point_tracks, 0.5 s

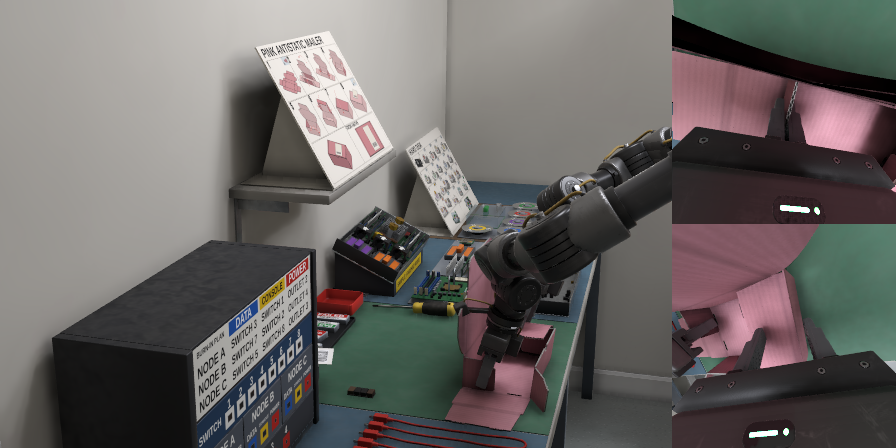R 394 205 2007, -37 92 12, 38 3 92, 54. L 286 304 1852, -24 90 35, 35 -26 90, 2. Base. Camera 814, -1 -96 -27
0: (544.2, 268.0, 1.992)
1: (518.3, 321.3, 1.973)
2: (525.3, 319.0, 2.041)
10: (500.7, 325.9, 1.810)
11: (483.1, 377.0, 1.862)
12: (480.7, 381.5, 1.842)
base: (0.000, 0.000, 0.000)

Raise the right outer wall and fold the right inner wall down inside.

0: (544.7, 268.6, 2.014)
1: (517.6, 317.6, 1.975)
2: (523.5, 322.0, 2.039)
10: (499.6, 330.3, 1.812)
11: (482.5, 381.6, 1.863)
12: (480.2, 385.7, 1.845)
